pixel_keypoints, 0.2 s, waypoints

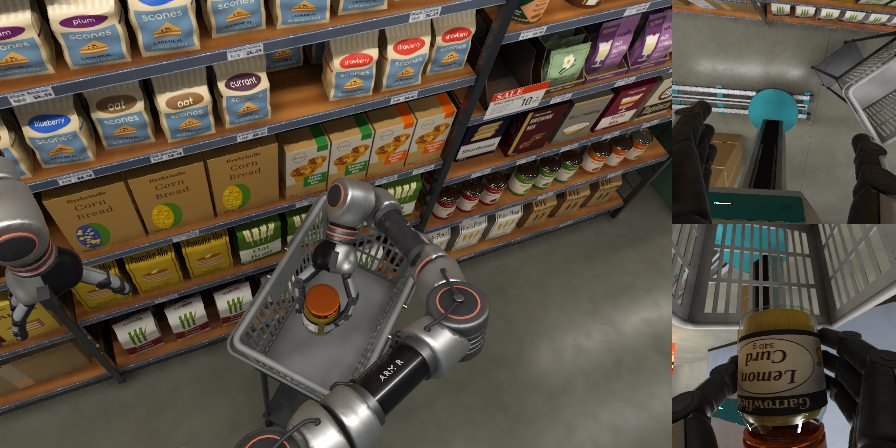R -27 176 1150, -23 97 11, 97 24 -5, 65, tips 0 -45 145, 23 38 147, 0 38 146, -23 34 146. L -394 118 851, -7 51 86, 93 -28 25, 126, tips 0 76 145, 23 -74 147, 0 -74 147, -23 -74 147. Camera 2050, 7 -51 -86

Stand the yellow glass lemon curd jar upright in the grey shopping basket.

R497560535468636534501648535t500529494i500482497m500482497r500484497 L207563500
